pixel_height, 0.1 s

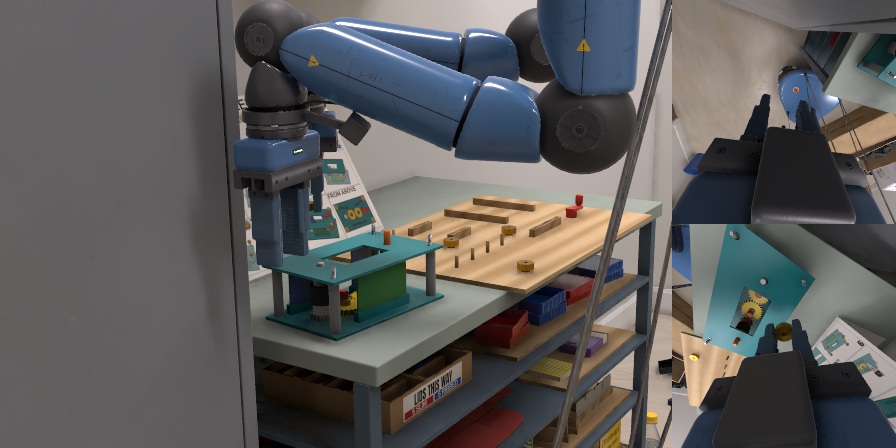R -53 297 1312, 0 100 0, -100 0 4, 23. L -67 277 1004, 0 100 0, 52 0 86, 39. Base. Camera 451, -1 24 97, 100 4 0

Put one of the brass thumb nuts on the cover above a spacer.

R280205158500494500477 L282248173 B500500500
